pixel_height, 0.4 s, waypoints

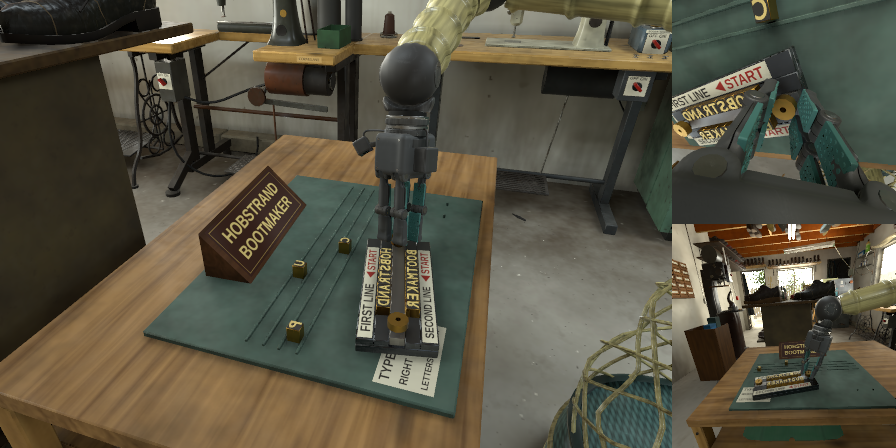R 98 371 618, -4 95 -30, 71 23 66, 24. Base. Camera 432, 0 50 86, 100 0 0

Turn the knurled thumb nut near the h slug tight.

R399229061497592471497 B500500500
